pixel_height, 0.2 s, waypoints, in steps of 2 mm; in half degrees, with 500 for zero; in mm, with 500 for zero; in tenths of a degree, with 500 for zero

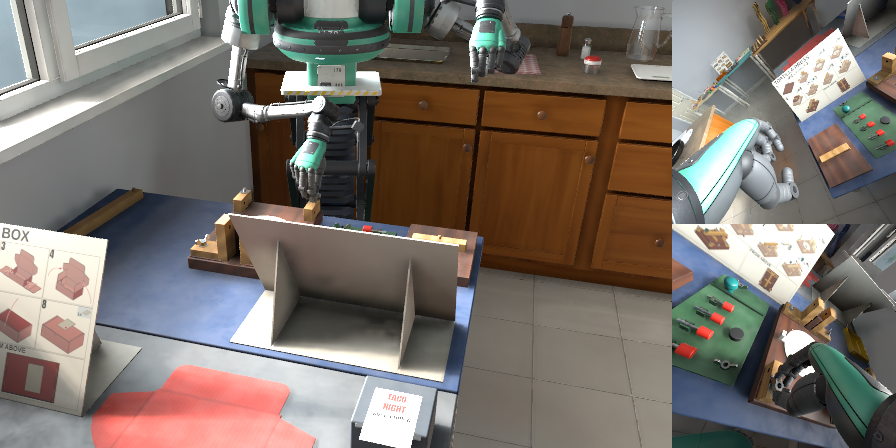R -57 700 1513, 0 100 0, -44 0 -90, 12, tips 14 32 125, 24 59 126, 6 58 125, -10 43 56, -22 42 51. L 317 383 1431, 0 100 0, 22 0 97, 15, tips 18 -26 107, 17 -68 108, 6 -43 74, -10 -40 66, -21 -40 59. Base. Camera 1542, 0 46 89, 100 0 0

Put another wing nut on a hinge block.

R312192421500499500509t500495500i500507499m500506500r500499502l501499501 L474081579500501500500t500500500i500500500m500500500r499500500l500500499 B500500500
